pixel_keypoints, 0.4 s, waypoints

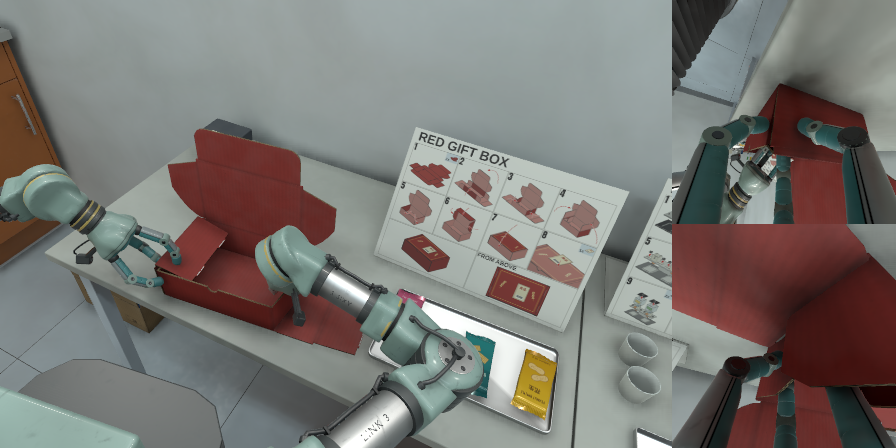R -89 111 915, -5 26 96, -95 -31 3, 0, tips 0 -6 145, 5 7 145, -4 6 145. L -339 85 884, 63 59 51, -47 -23 85, 40, tips 0 27 147, 25 -14 147, -25 -15 147. Base. Camera 746, 6 -74 -67

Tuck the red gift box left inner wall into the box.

R453566502468587501441574502t500528479i470478469m532477466 L278512497328557496334571503t500499500i498501500m502503500 B500500500
